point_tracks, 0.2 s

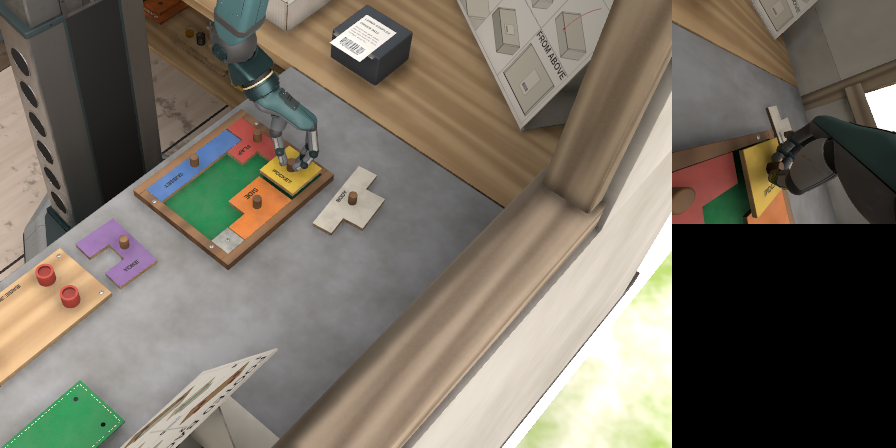R -80 -113 1645, -12 84 53, 97 20 -10, 9, tips 15 35 124, 24 59 126, 7 59 125. Base. Camera 1311, 7 -60 -80
0: (296.6, 97.3, 1.581)
1: (282.0, 157.5, 1.646)
2: (298.0, 160.7, 1.644)
3: (0.015, 0.035, 0.124)
4: (0.024, 0.059, 0.126)
5: (0.007, 0.059, 0.125)
base: (0.000, 0.000, 0.000)

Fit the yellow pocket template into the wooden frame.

0: (296.4, 99.5, 1.585)
1: (284.5, 159.9, 1.650)
2: (295.4, 162.1, 1.648)
3: (0.015, 0.040, 0.122)
4: (0.023, 0.056, 0.124)
5: (0.006, 0.057, 0.124)
